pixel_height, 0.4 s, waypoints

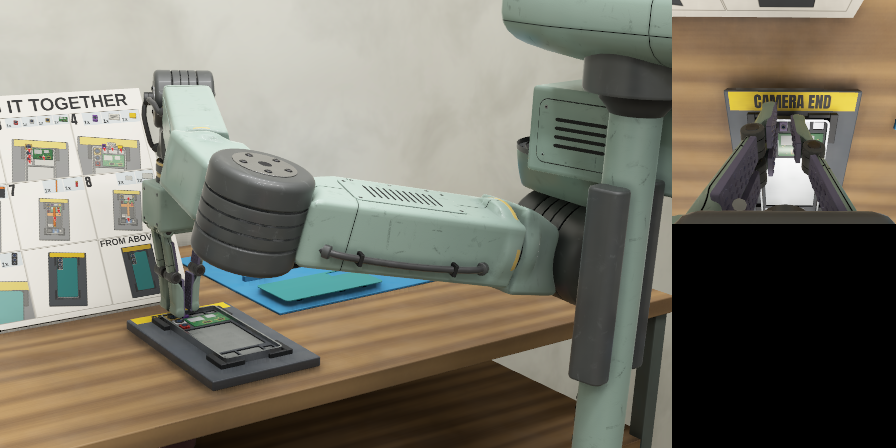R -176 435 1256, -1 100 1, 82 0 58, 13. Base. Camera 477, 1 26 97, 100 -3 0

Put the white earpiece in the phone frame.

R204272068500500500518 B500500500
